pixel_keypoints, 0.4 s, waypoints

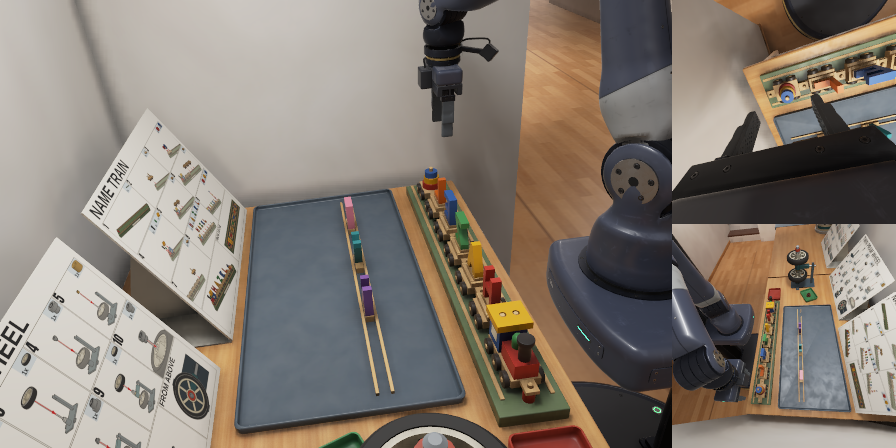R 210 -201 1089, 9 84 53, 8 53 -85, 70. Base. Camera 601, -10 -85 -52

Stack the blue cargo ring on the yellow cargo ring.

R609243491603323491614347491 B500500500
